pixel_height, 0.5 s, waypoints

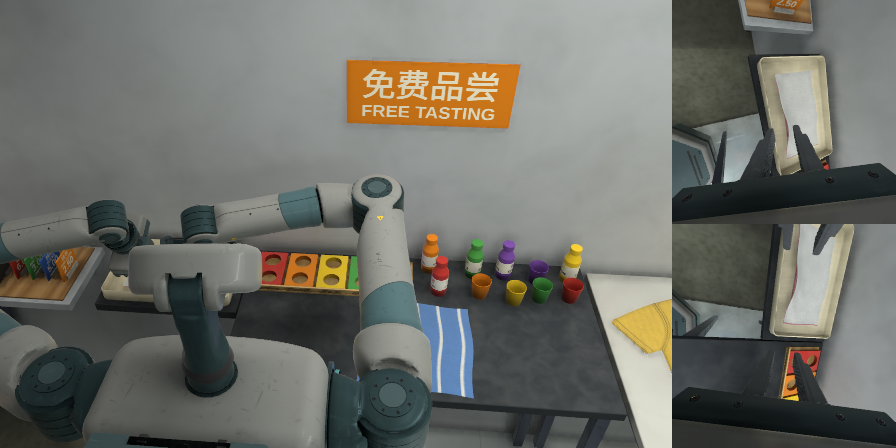R -257 948 985, 4 90 44, 8 -44 89, 34. L -440 948 1003, 4 90 43, 9 -44 89, 34. Base. Camera 1076, -1 63 77, 100 1 0

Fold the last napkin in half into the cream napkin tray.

R292286118485501501503 L211281118485501501505 B500500500
